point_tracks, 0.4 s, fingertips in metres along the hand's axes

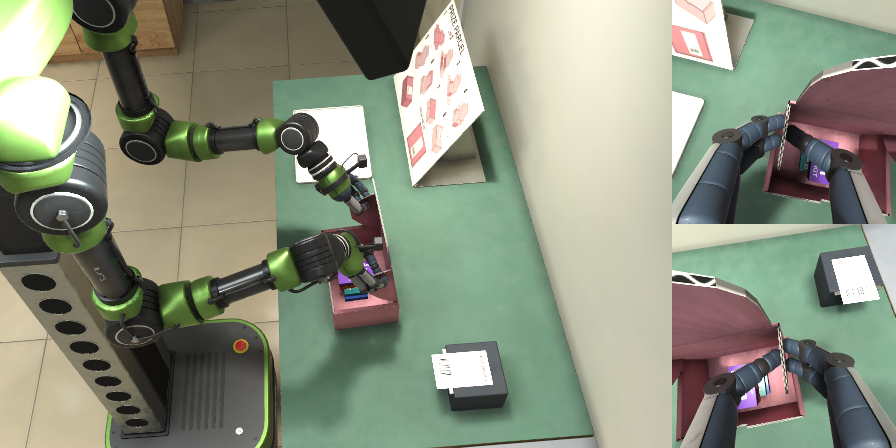R 89 112 1474, 58 48 66, 2 80 -60, 0, tips 0 -9 143, 12 6 146, -12 7 144. L 63 -48 1592, 56 38 74, 24 78 -58, 0, tips 0 8 143, 12 -6 145, -12 -8 145. Base. Camera 1434, -3 -59 -80
0: (344.7, 250.9, 1.395)
1: (377.2, 272.8, 1.480)
2: (377.7, 281.0, 1.468)
3 thumb: (0.000, -0.009, 0.143)
4 index: (0.012, 0.006, 0.146)
5 middle: (-0.012, 0.007, 0.144)
10: (333.0, 179.0, 1.504)
11: (364.1, 205.1, 1.586)
12: (361.8, 198.4, 1.598)
13 thumb: (0.000, 0.008, 0.143)
14 index: (0.012, -0.006, 0.145)
15 middle: (-0.012, -0.008, 0.145)
base: (0.000, 0.000, 0.000)

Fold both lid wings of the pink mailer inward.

0: (321.5, 258.0, 1.427)
1: (366.0, 274.8, 1.494)
2: (365.4, 283.3, 1.483)
3 thumb: (0.000, -0.002, 0.140)
4 index: (0.012, -0.010, 0.138)
5 middle: (-0.012, 0.003, 0.143)
10: (313.1, 197.0, 1.521)
11: (354.8, 212.9, 1.592)
12: (351.6, 206.8, 1.604)
13 thumb: (0.000, 0.001, 0.140)
14 index: (0.012, 0.009, 0.138)
15 middle: (-0.012, -0.005, 0.143)
